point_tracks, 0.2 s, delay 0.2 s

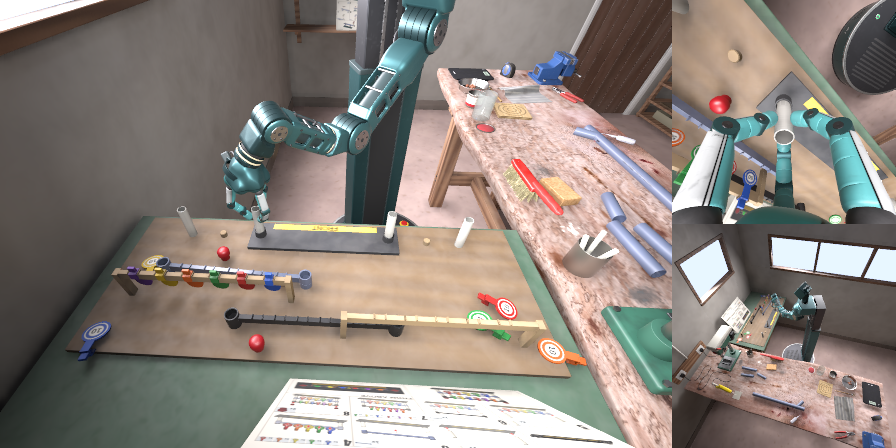R -198 -26 753, 0 72 70, 98 -15 16, 19, tips 0 -17 152, 15 9 152, -16 9 152. Base. Camera 612, 1 -71 -71
0: (245.6, 172.6, 0.669)
1: (247.5, 213.8, 0.750)
2: (263.4, 211.5, 0.756)
3: (0.000, -0.017, 0.152)
4: (0.015, 0.009, 0.152)
5: (-0.016, 0.009, 0.152)
base: (0.000, 0.000, 0.000)

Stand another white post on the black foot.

0: (242.8, 161.6, 0.648)
1: (241.1, 205.7, 0.728)
2: (265.4, 202.4, 0.737)
3: (0.000, -0.028, 0.152)
4: (0.025, 0.014, 0.152)
5: (-0.025, 0.014, 0.152)
